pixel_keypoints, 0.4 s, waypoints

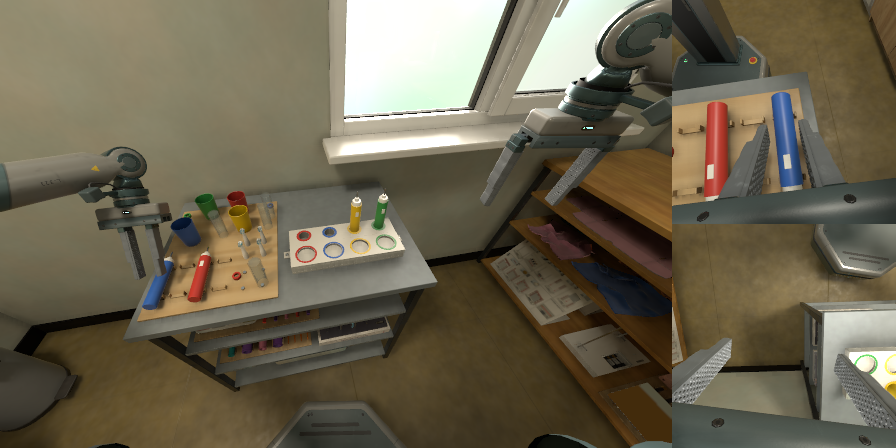R 380 -53 461, 0 72 70, -100 1 -1, 128. L -459 118 554, 10 98 17, -98 13 -14, 37. Base. Camera 1323, 0 -71 -70

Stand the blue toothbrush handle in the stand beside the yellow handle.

R723375500718459500647460500 L313514556 B500500500
